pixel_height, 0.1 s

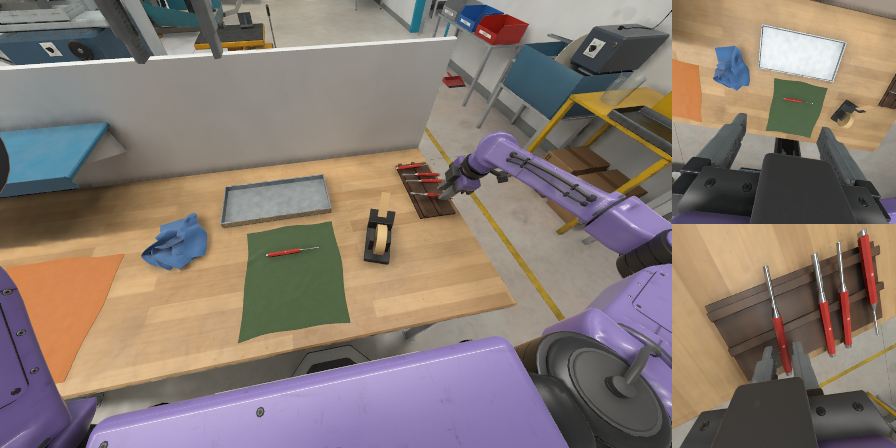R 347 532 497, -15 96 25, 2 -25 97, 24. L -227 119 390, 0 100 0, 99 0 17, 94. Base. Head -10 55. Camera 576, 0 82 57, 100 0 0

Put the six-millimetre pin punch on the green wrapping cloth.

R439194027501500500500 L176047457500500500500 B500500500
